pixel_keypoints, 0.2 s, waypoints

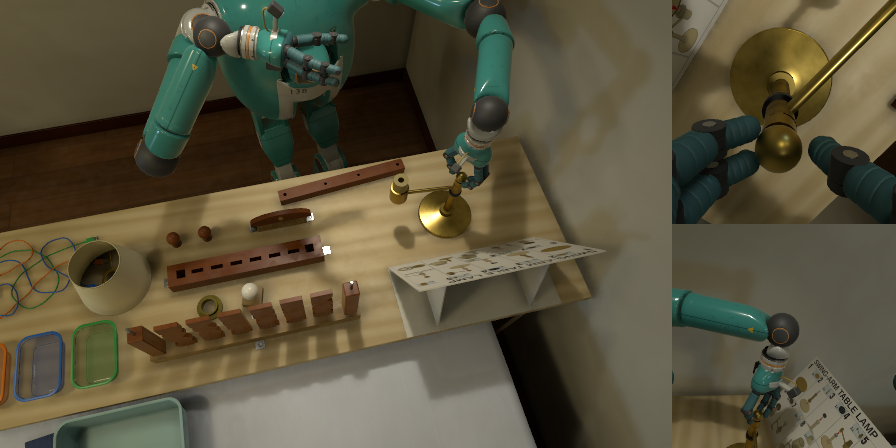R 1 -314 893, 99 15 1, -11 71 -69, 126, tips 0 -75 146, 12 74 147, -12 74 147. L 306 -120 1165, -1 43 90, -73 -62 29, 28, tips 0 23 146, 12 -22 147, -12 -22 147. Base. Camera 1217, 0 -43 -90

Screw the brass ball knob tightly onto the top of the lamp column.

R437234500 L636384499612423496635429503t500500500i500500500m500500500 B500500500
